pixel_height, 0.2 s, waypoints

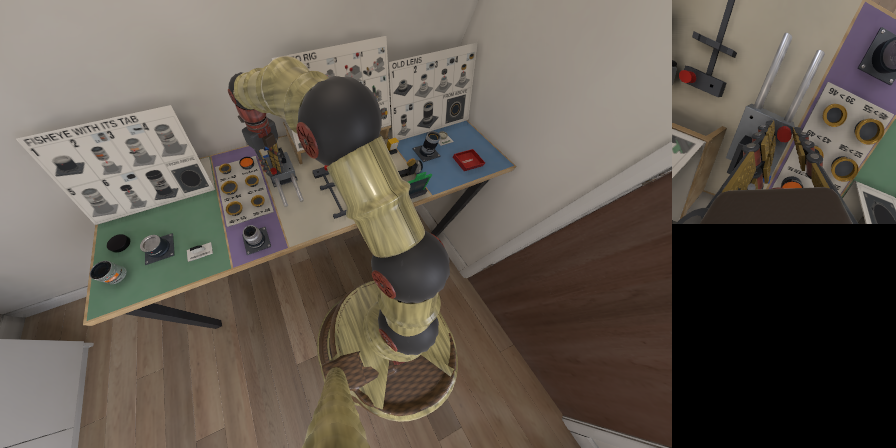R -228 614 573, 0 100 0, -65 0 -76, 29. Base. Camera 713, 0 87 49, 100 0 0

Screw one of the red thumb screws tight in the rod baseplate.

R271165111500485500500 B500500500
